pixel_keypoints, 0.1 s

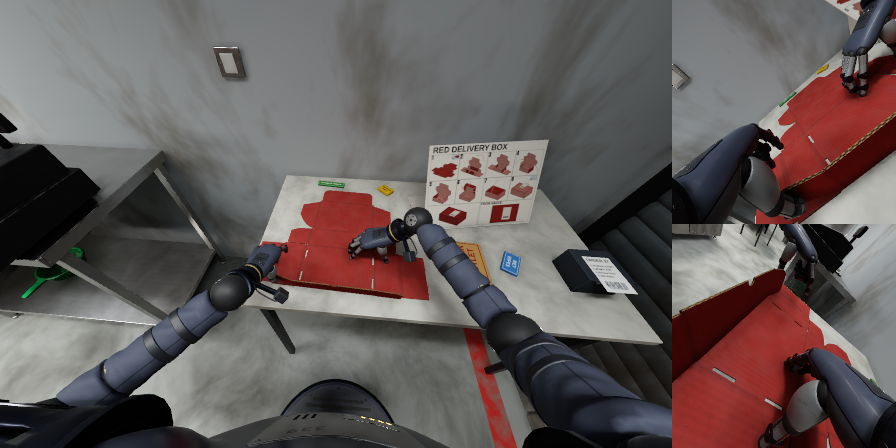R 109 113 746, -2 64 77, -99 -14 10, 96, tips 15 -12 123, 21 104 125, 5 101 123, -13 105 122, -28 103 103. L -167 123 681, 8 37 93, -23 91 -34, 52, tips 15 -1 124, 15 -92 125, 6 -44 74, -10 -40 66, -21 -39 60. Base. Camera 648, 0 -66 -75

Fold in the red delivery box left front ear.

R535523527547558519516552522t500501500i500500501m498504502r500500500l500500500 L437530539448561535454533529t499499500i500500500m500500501r500500501l500500500 B500500500
